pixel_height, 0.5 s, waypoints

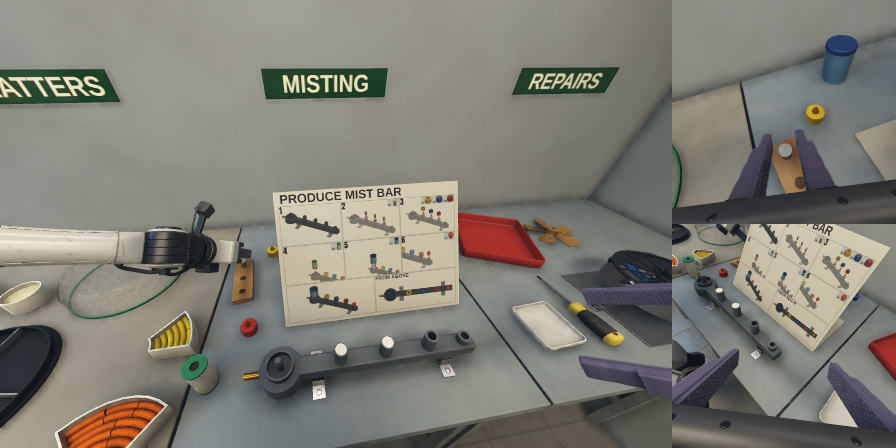R 360 297 167, -54 69 49, 68 0 74, 128. L -269 435 461, 5 71 70, 100 0 -7, 33. Base. Head 15 36. Camera 503, 0 59 81, 100 0 0

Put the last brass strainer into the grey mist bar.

R595326206 L240256054500500500484 B500500500
